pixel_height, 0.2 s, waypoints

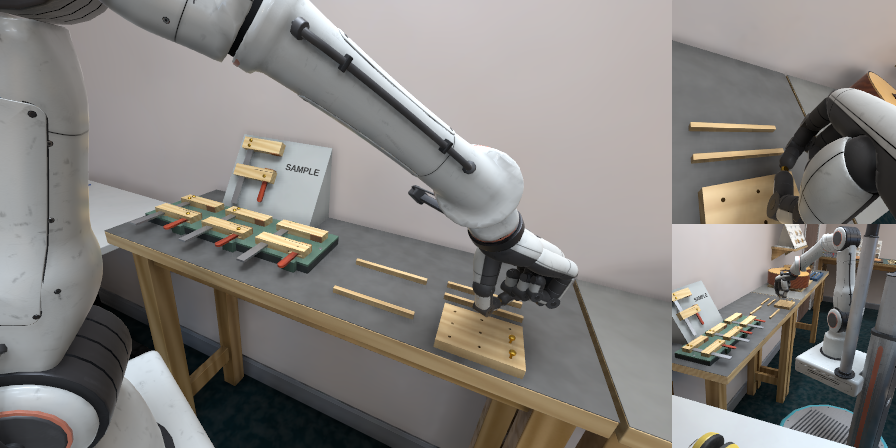R 300 347 440, 10 99 4, 90 -11 43, 0, tips 24 54 153, 26 79 156, 10 64 89, -14 60 79, -31 59 72. Base. Camera 392, 3 42 91, 100 -6 0

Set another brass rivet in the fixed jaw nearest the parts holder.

R475290061500500500500t501507497i501493497m500500500r500500500l501500501 B500500500
